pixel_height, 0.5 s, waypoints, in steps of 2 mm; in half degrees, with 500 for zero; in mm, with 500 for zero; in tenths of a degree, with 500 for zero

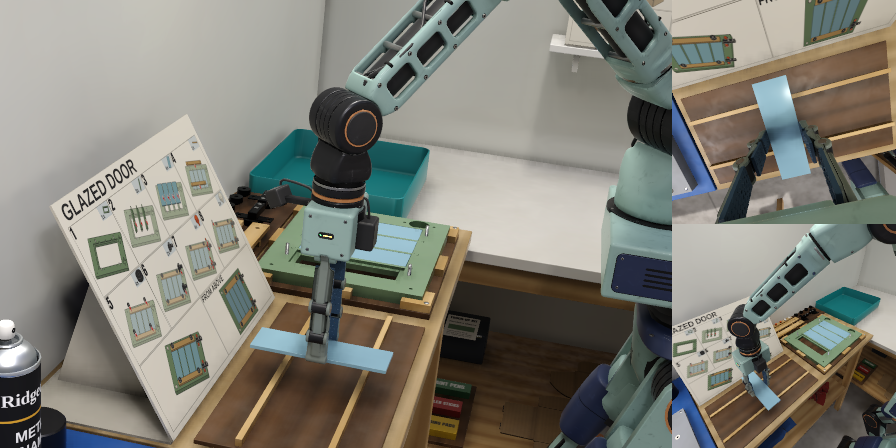R 41 621 1245, 0 100 0, 22 0 97, 52. Base. Camera 1534, 3 35 93, 100 -9 0

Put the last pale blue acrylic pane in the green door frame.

R339270461500500500496
